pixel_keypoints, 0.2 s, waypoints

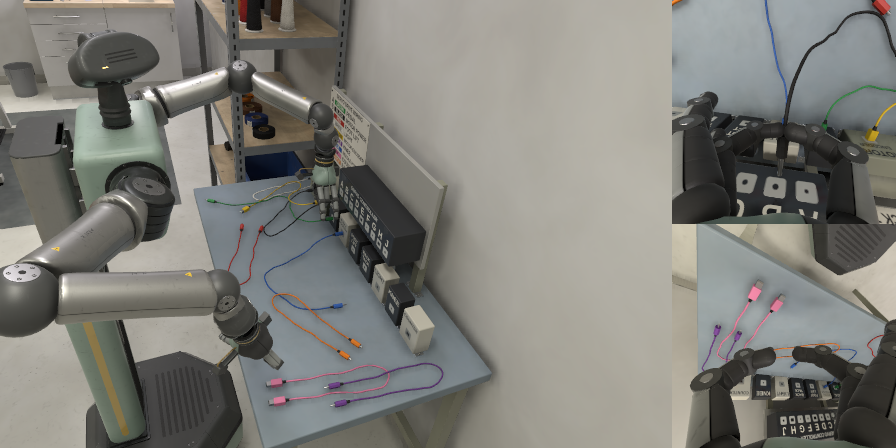R -166 297 1042, 9 55 83, -80 -46 39, 16, tips 0 -18 129, 23 102 129, 0 16 130, -23 103 129. L -52 -64 1523, -9 86 50, -40 -49 78, 0, tips 0 10 129, 23 -78 145, 0 -7 131, -23 -77 145. Base. Camera 1020, 8 -81 -59

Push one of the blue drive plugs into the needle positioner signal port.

R413666500431699501421688499t500500500i500499501m500500500r500500500 L487420501t500487491m500521483 B500500500
